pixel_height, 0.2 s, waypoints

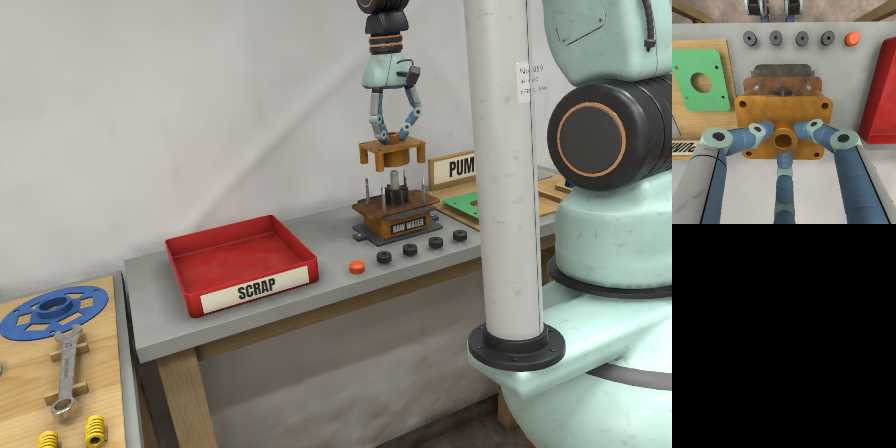R 84 220 952, 0 100 -1, -99 0 11, 23, tips 0 -20 145, 16 10 146, -17 11 146. Base. Camera 408, -3 38 92, 100 9 0

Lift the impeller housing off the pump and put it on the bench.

R379126203500500500485t500528482i466479472m533479473 B500500500
